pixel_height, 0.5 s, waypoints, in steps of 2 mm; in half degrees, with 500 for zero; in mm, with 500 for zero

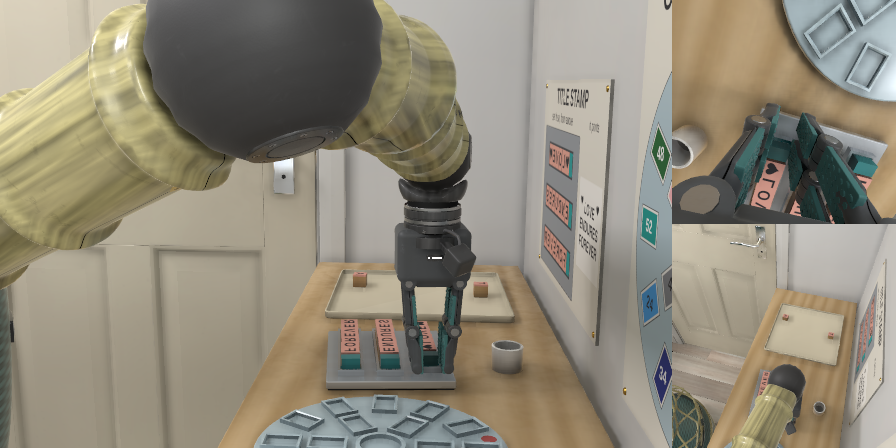R 107 307 835, 0 100 0, -100 0 0, 21. Camera 1150, 0 18 98, 100 1 0

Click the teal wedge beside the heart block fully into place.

R429351421500500500514
